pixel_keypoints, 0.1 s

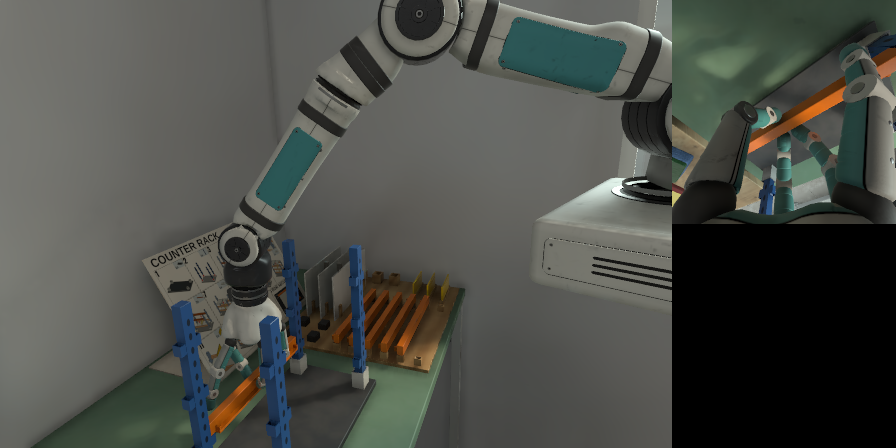R -140 268 756, 2 96 30, 92 10 -38, 20, tips 0 -19 147, 92 -30 144, 10 14 146, -10 14 146, -91 -30 144. Base. Camera 1368, -5 -96 -26

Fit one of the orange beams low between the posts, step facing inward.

R416633500409718502432728498t500497500i513496492m503504500r497504501l486496492
